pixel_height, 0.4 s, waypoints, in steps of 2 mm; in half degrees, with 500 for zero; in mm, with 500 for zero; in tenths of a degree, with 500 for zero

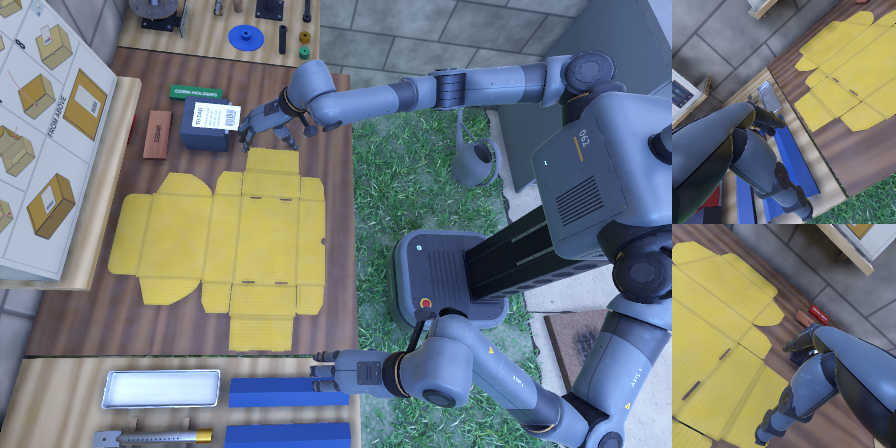R -42 766 519, 8 100 -1, -100 8 -1, 96, tips 17 -13 122, 29 106 123, 6 107 125, -18 107 121. L 140 711 16, 6 100 1, 100 -6 1, 96, tips 17 13 122, 29 -106 123, 6 -107 125, -18 -107 121. Base. Camera 1636, 15 91 38, 99 -16 0

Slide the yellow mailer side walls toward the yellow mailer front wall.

R263152416499501501500t500500500i500500500m500500500r500500500 L303341444501501499500t500500500 B500500500
